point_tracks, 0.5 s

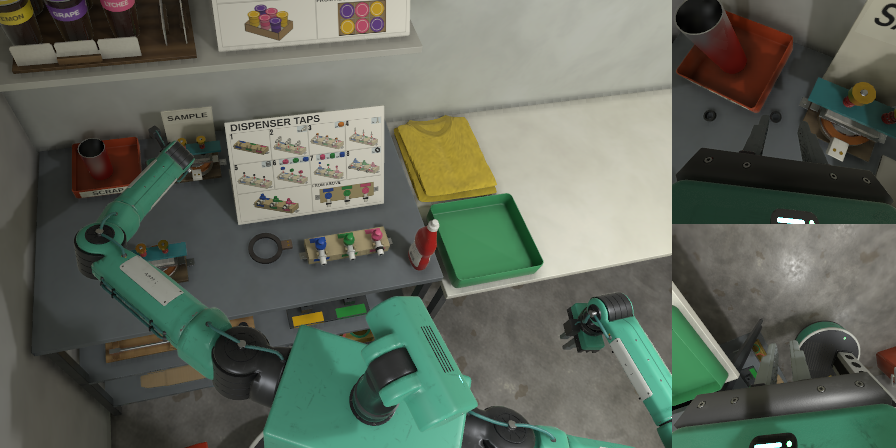R 594 301 1398, -10 52 85, 2 85 -52, 17. L -520 -167 1621, -47 4 88, 83 -32 46, 40. Base. Camera 1453, 10 -52 -85
0: (589.2, 323.1, 1.297)
1: (564.2, 333.3, 1.408)
2: (567.7, 347.1, 1.389)
10: (168.7, 161.6, 1.515)
11: (170.3, 164.3, 1.634)
12: (150.6, 169.9, 1.607)
base: (0.000, 0.000, 0.000)

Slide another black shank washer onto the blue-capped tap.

0: (589.2, 323.0, 1.297)
1: (564.2, 333.2, 1.408)
2: (567.7, 347.1, 1.389)
10: (161.5, 164.0, 1.545)
11: (162.1, 165.8, 1.663)
12: (144.3, 174.7, 1.636)
